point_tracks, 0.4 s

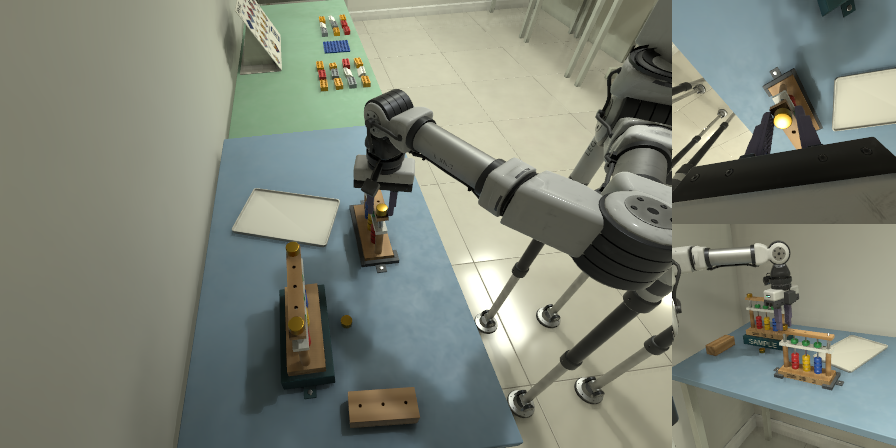R 95 -34 757, 4 65 76, -99 -9 13, 31. Base. Camera 1521, -4 -67 -75
0: (383.7, 162.5, 0.666)
1: (392.1, 208.1, 0.754)
2: (367.9, 206.0, 0.760)
base: (0.000, 0.000, 0.000)

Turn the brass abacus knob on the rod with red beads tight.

0: (383.6, 162.9, 0.666)
1: (387.9, 200.9, 0.768)
2: (371.8, 213.6, 0.746)
